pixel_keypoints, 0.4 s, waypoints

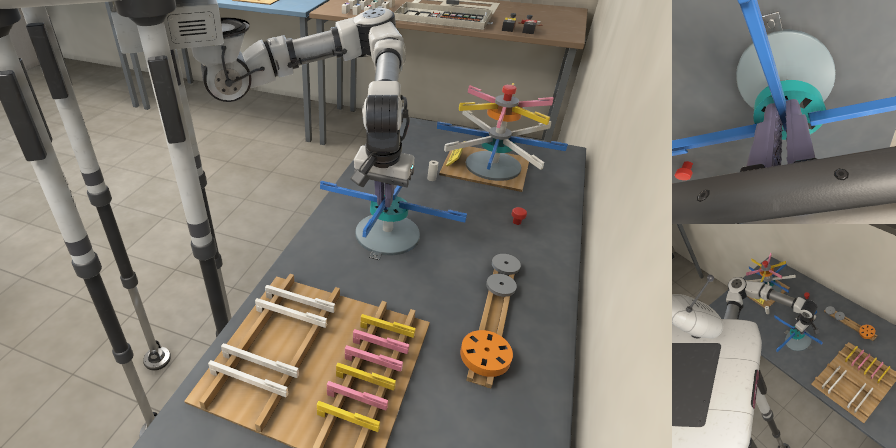R 104 -52 1070, 9 65 75, -92 -23 31, 7. Base. Camera 1538, -1 -79 -61

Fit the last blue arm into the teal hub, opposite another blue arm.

R545414505551474509543471507 B500500500
